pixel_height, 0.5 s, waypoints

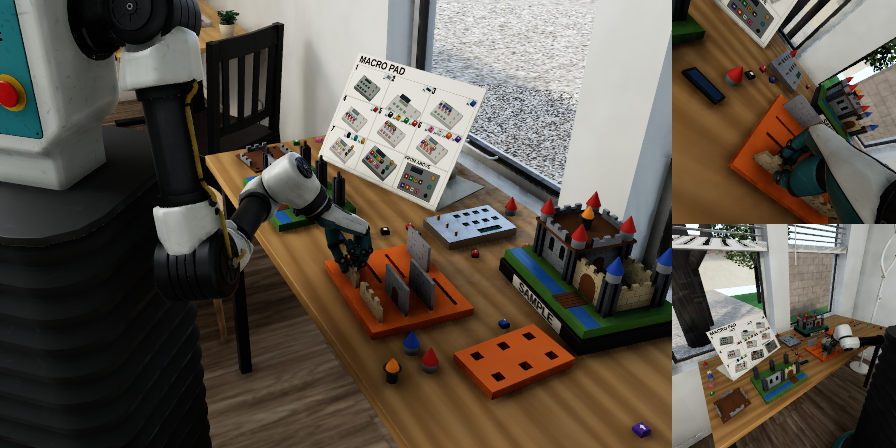R 26 688 1033, 8 98 -20, 94 0 35, 2, tips 15 39 125, 24 55 126, 6 56 125, -10 40 64, -21 39 58. Base. Camera 728, 0 50 87, 100 0 0

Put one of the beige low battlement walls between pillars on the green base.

R347244078500500501498t501513496i499494498m500494497r500500494l501500496 B500500500
